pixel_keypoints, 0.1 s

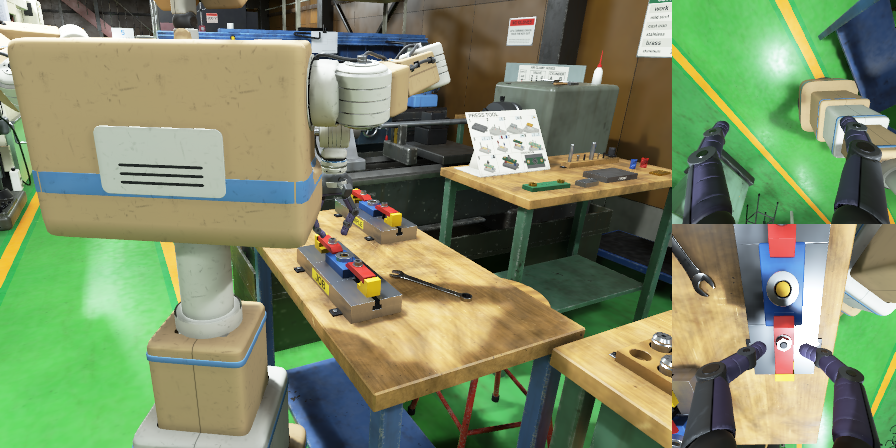R -8 17 1118, -2 94 35, -93 11 -35, 38, tips 0 -29 146, 0 26 146. L -606 -129 1173, -1 94 35, 99 5 -9, 126, tips 0 75 146, 0 -74 147. Base. Camera 520, 1 -94 -35

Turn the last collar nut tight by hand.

R501410491511480498488487484t500497501i500505501 L253351501288424501234421501 B500500500
